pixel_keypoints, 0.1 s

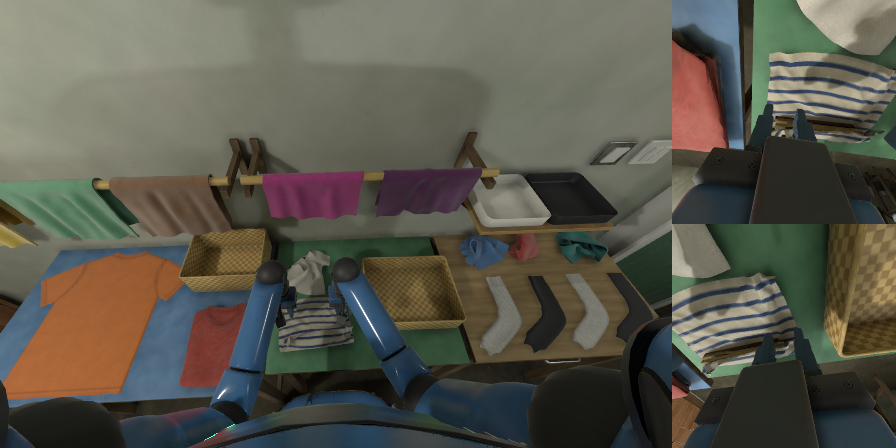R 27 276 831, 0 69 73, 100 -4 4, 29. L -163 283 825, 1 69 73, 100 -4 3, 31. Base. Head -3 52. Camera 1684, 0 -62 -78

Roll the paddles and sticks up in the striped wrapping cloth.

R508597505 L442601504 B500500500
